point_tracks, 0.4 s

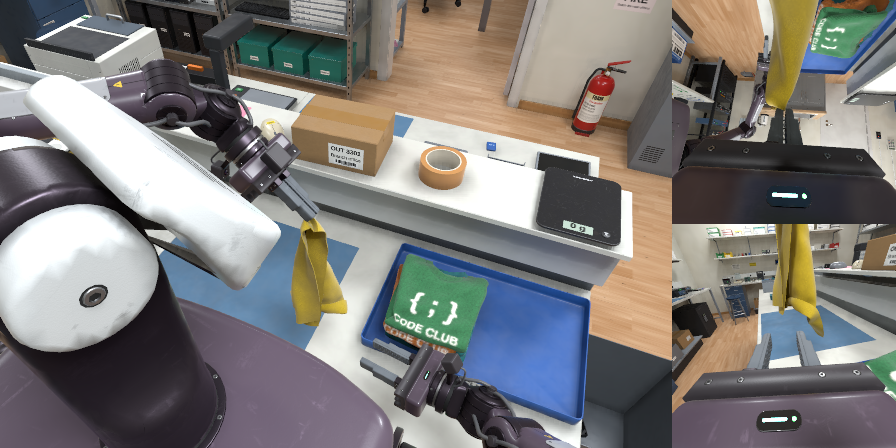R 69 241 852, -83 -33 46, 55 -60 58, 35. L -44 -21 738, 68 70 20, 47 -63 61, 2. Base. Camera 975, -1 -70 -72
0: (432.3, 385.2, 0.798)
1: (364.4, 365.3, 0.836)
2: (379.7, 342.3, 0.868)
10: (253.8, 154.9, 0.714)
11: (311.0, 205.9, 0.745)
12: (304.0, 214.3, 0.731)
base: (0.000, 0.000, 0.000)

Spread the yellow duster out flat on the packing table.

0: (432.2, 385.2, 0.798)
1: (364.4, 365.2, 0.836)
2: (379.6, 342.3, 0.868)
10: (253.7, 154.9, 0.714)
11: (311.4, 205.3, 0.746)
12: (303.6, 214.7, 0.730)
